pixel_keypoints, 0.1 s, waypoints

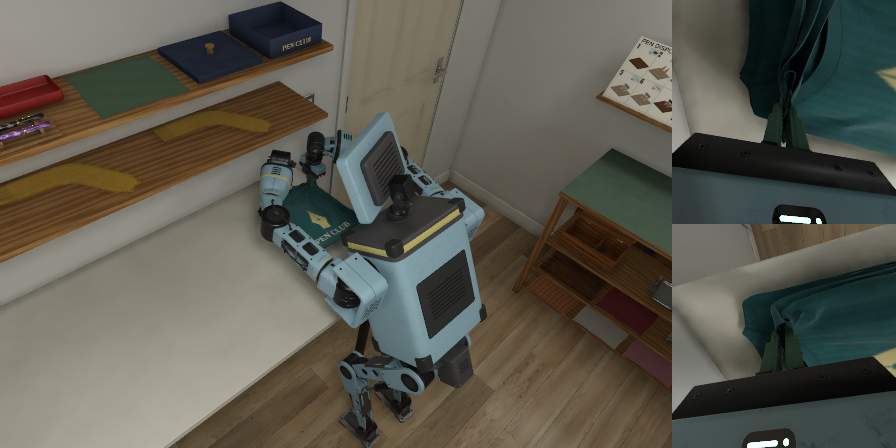R -107 -173 2108, -14 67 73, 68 60 -42, 6. L -234 -99 2018, -14 66 74, 67 61 -42, 7. Base. Camera 1456, 8 -71 -70

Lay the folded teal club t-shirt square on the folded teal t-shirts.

R475403504472435502474439504 L441428504441463504439460502 B500500500
